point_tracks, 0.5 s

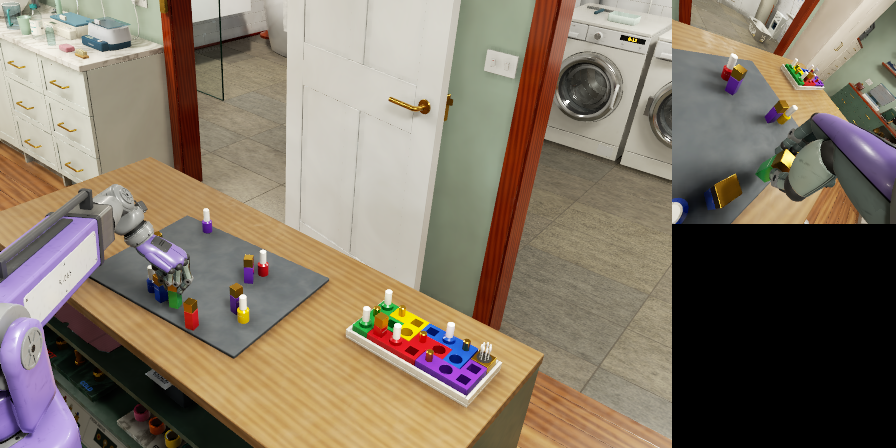R -361 137 1460, -5 85 52, 98 13 -12, 17, tips 15 32 122, 23 65 123, 6 63 123, -8 30 71, -16 30 62. Base. Camera 982, 5 -85 -52
0: (169.2, 239.3, 1.398)
1: (165.5, 283.2, 1.462)
2: (181.4, 285.7, 1.457)
3: (0.015, 0.032, 0.122)
4: (0.023, 0.065, 0.123)
5: (0.006, 0.063, 0.123)
6: (-0.008, 0.030, 0.071)
7: (-0.016, 0.030, 0.062)
base: (0.000, 0.000, 0.000)

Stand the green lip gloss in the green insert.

0: (208.9, 220.3, 1.364)
1: (207.0, 266.2, 1.429)
2: (216.5, 268.2, 1.424)
3: (0.017, 0.046, 0.117)
4: (0.023, 0.058, 0.121)
5: (0.006, 0.055, 0.121)
6: (-0.008, 0.029, 0.065)
7: (-0.016, 0.031, 0.058)
